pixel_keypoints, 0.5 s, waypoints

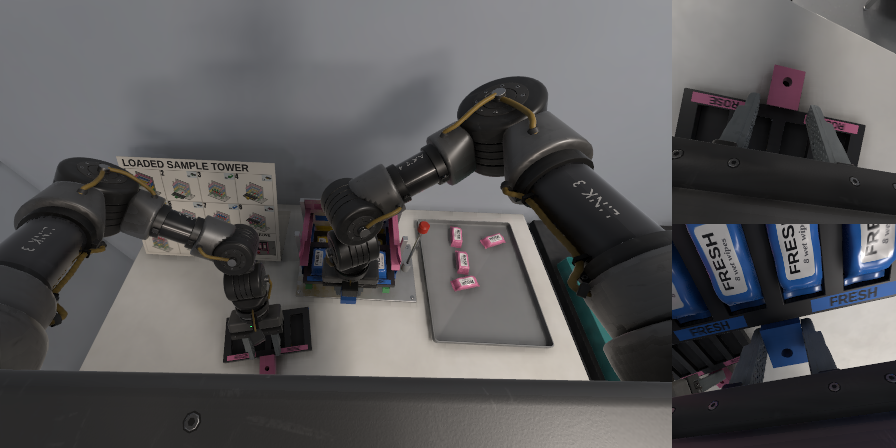R 29 154 651, 0 56 83, 100 4 -3, 36. L -170 304 668, 7 89 44, -99 12 -7, 50. Base. Head 1 56. Camera 772, 0 -56 -83

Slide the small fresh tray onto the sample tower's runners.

R515523560504560552520560552 L421648522417705520445698520
